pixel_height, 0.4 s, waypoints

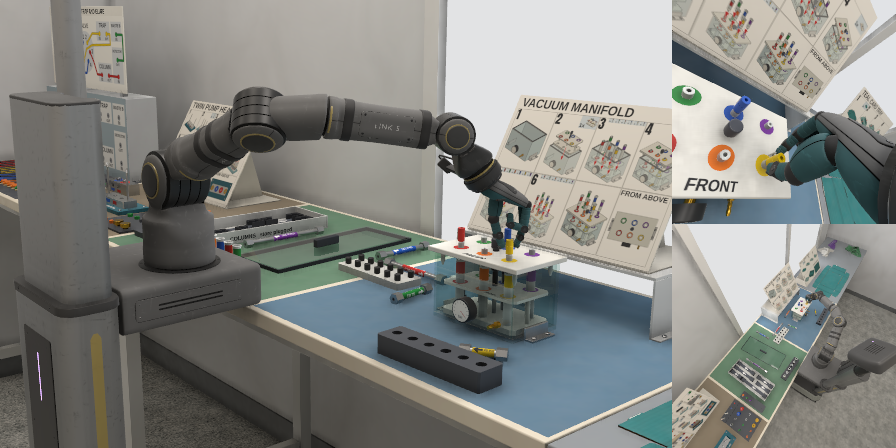R 292 387 1497, 1 100 -1, 99 0 15, 5, tips 13 27 105, 13 53 106, 6 38 54. Base. Camera 553, 0 23 97, 100 0 0

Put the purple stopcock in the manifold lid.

R508240166499499499506t500496500i500503500m499501504 B500500500
